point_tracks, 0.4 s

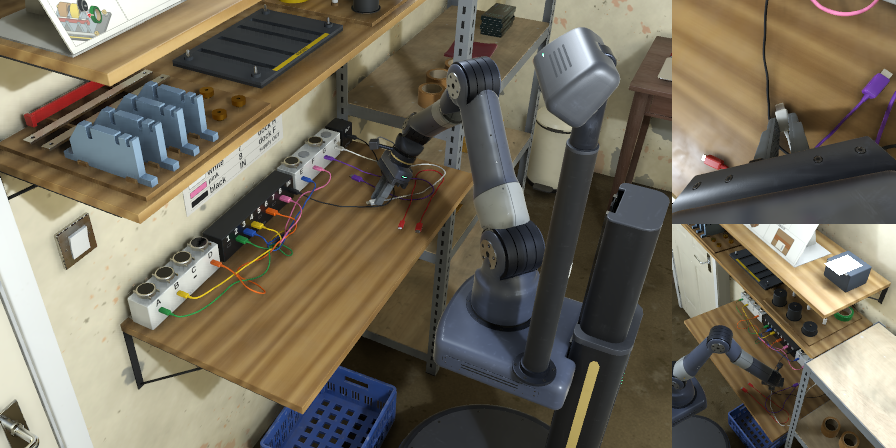R 113 -70 1995, -44 79 43, -28 -58 77, 16. Base. Camera 2085, -1 -80 -60
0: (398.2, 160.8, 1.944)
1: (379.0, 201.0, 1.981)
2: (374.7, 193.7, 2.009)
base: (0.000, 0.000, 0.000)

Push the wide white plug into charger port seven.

0: (399.6, 156.3, 1.924)
1: (379.4, 195.3, 1.968)
2: (377.0, 191.3, 1.983)
